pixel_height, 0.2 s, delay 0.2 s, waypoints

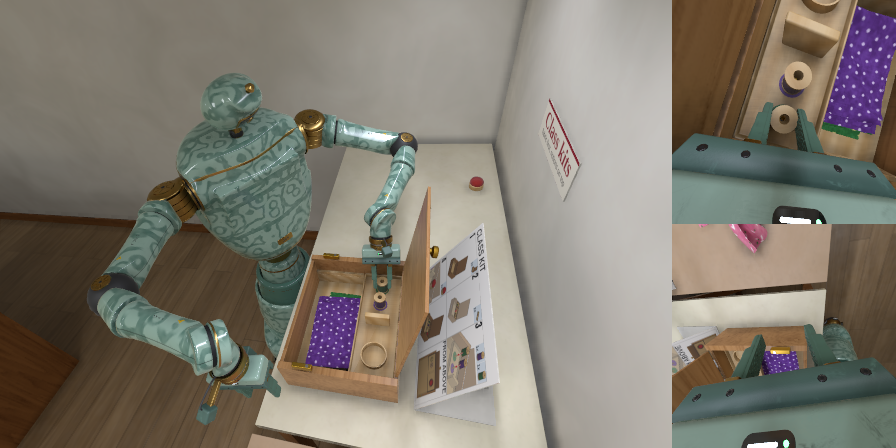R -259 721 250, 15 99 -2, -99 15 7, 55. L 20 870 595, -5 86 -50, -99 0 11, 31. Base. Camera 959, -10 70 70, 99 14 0

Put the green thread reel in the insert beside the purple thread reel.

R261389238500500500499 L381283087500499500514 B500500500
